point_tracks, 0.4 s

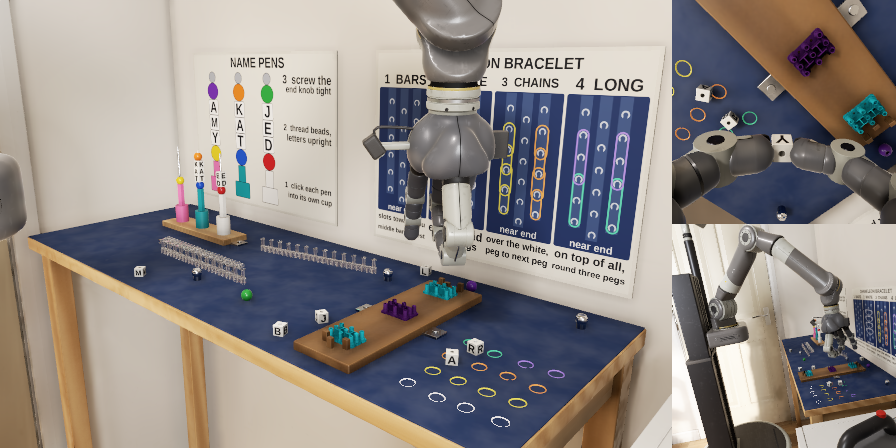R 135 37 749, 1 95 32, 0 -32 95, 10, tips 0 -19 157, 30 100 174, 0 14 160, -30 101 173. Base. Camera 336, 0 -97 -26
0: (449.4, 157.5, 0.711)
1: (447.1, 257.8, 0.735)
2: (442.9, 249.0, 0.764)
3: (0.000, -0.019, 0.157)
4: (0.030, 0.100, 0.174)
5: (0.000, 0.014, 0.160)
6: (-0.030, 0.101, 0.173)
base: (0.000, 0.000, 0.000)

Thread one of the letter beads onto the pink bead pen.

0: (382.2, 121.8, 0.787)
1: (382.1, 212.5, 0.817)
2: (375.2, 208.4, 0.834)
3: (0.000, -0.017, 0.156)
5: (0.000, 0.010, 0.158)
